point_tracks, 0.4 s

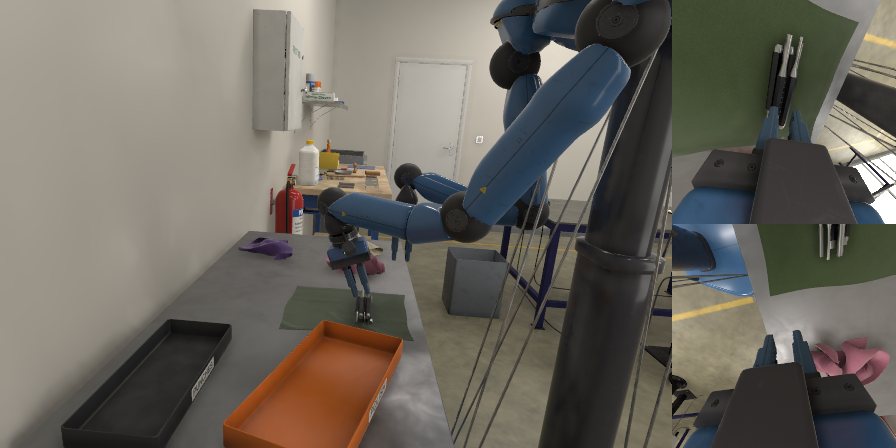R 183 90 1196, -5 97 25, -100 -7 6, 26. L 60 160 1034, 30 93 21, 95 -27 -15, 19. Base. Camera 469, 5 -97 -24
0: (403.6, 213.4, 1.166)
1: (407.9, 255.3, 1.195)
2: (391.5, 254.1, 1.198)
10: (345.2, 243.1, 1.009)
11: (367.4, 286.3, 1.031)
12: (352.0, 290.4, 1.037)
base: (0.000, 0.000, 0.000)

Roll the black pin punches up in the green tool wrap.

0: (404.5, 227.0, 1.119)
1: (408.9, 270.4, 1.147)
2: (391.9, 269.0, 1.150)
10: (373.6, 243.4, 0.975)
11: (389.0, 290.9, 1.000)
12: (369.6, 292.6, 1.005)
